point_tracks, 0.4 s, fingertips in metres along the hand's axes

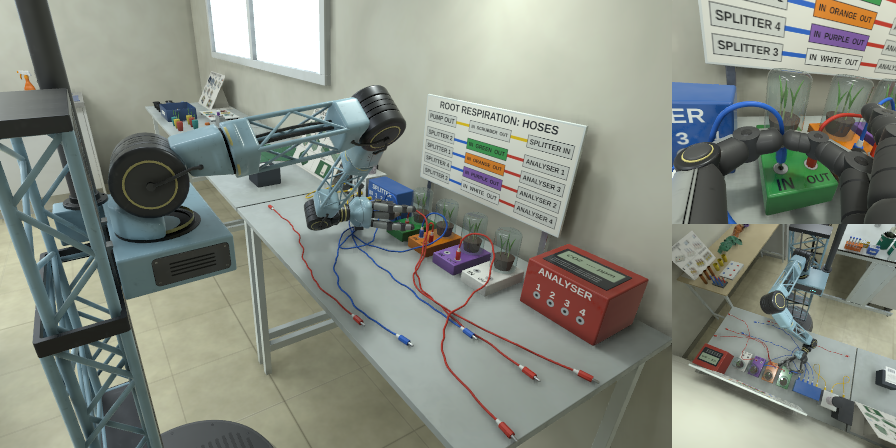R 209 -52 1430, 97 -8 23, 25 35 -90, 0, tips 0 -14 159, 30 95 176, 0 8 161, -30 94 176. Base. Camera 659, 0 -90 -43
0: (362.9, 210.1, 1.401)
1: (395.7, 206.7, 1.439)
2: (398.0, 208.6, 1.421)
3 thumb: (0.000, -0.014, 0.159)
4 index: (0.030, 0.095, 0.176)
5 middle: (0.000, 0.008, 0.161)
6 ring: (-0.030, 0.094, 0.176)
base: (0.000, 0.000, 0.000)

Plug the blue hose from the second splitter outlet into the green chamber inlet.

0: (363.4, 210.9, 1.403)
1: (396.2, 207.4, 1.440)
2: (398.4, 209.4, 1.422)
3 thumb: (0.000, -0.007, 0.155)
5 middle: (0.000, -0.003, 0.155)
6 ring: (-0.030, 0.095, 0.176)
